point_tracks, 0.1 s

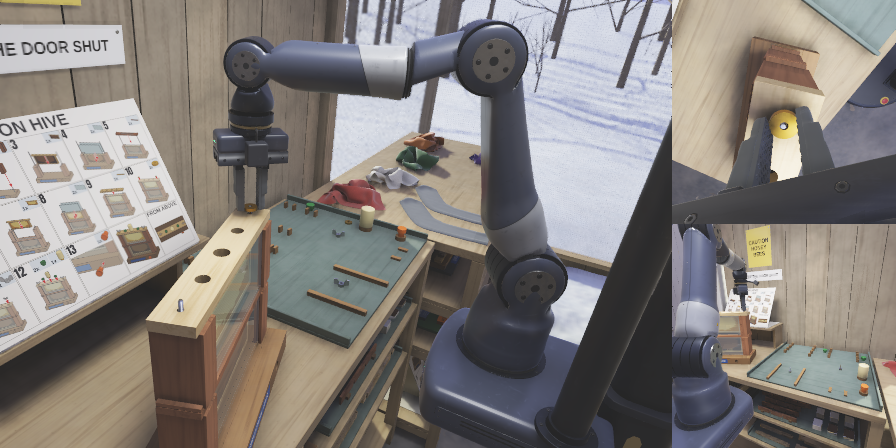R -144 -37 781, -9 90 43, 92 -10 39, 23. Base. Camera 639, 9 -90 -43
0: (250.1, 130.7, 0.730)
1: (236.6, 202.0, 0.773)
2: (261.6, 200.1, 0.790)
base: (0.000, 0.000, 0.000)

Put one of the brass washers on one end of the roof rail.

0: (249.8, 132.6, 0.732)
1: (243.0, 203.1, 0.779)
2: (255.0, 202.1, 0.787)
